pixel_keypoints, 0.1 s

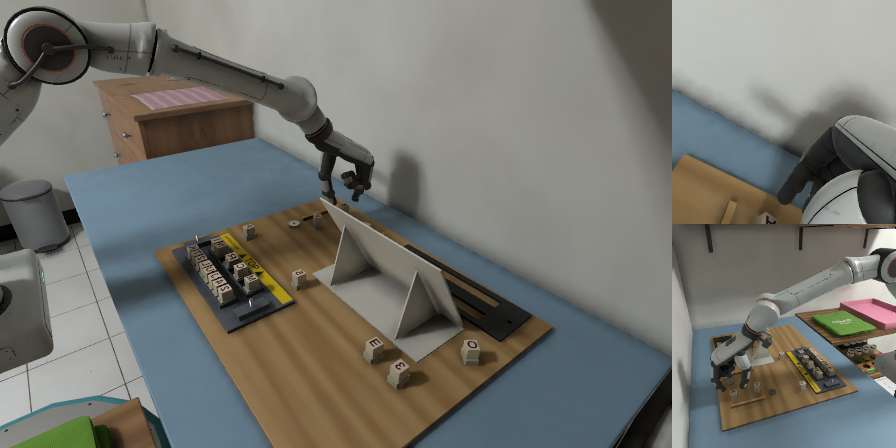R 21 -69 1023, -2 87 49, 89 -21 40, 25, tips 21 34 176, 22 99 178, 9 62 106, -14 57 94, -30 55 84. Base. Camera 511, 0 -87 -49

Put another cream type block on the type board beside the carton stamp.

R509392499501461501514457498t500500500i500500500m500500500r500500500l501500500
